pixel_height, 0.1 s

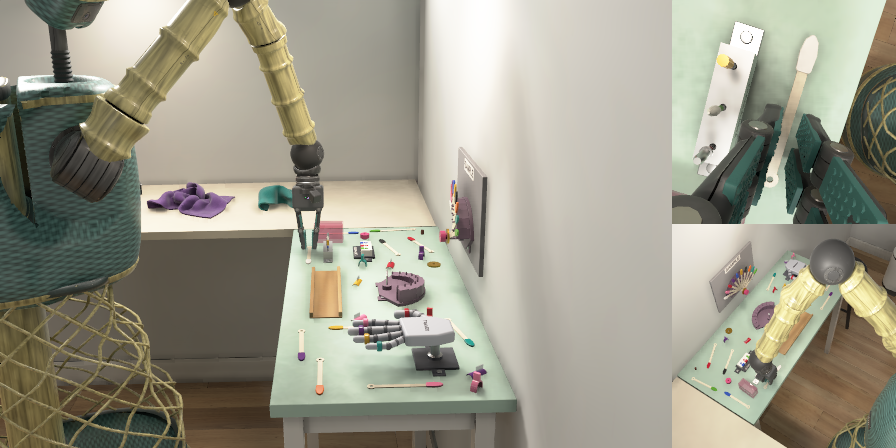R -84 645 1860, 0 98 -18, -100 0 -1, 15. Camera 677, -1 31 95, 100 2 0

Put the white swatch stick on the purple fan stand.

R308245018500500500500
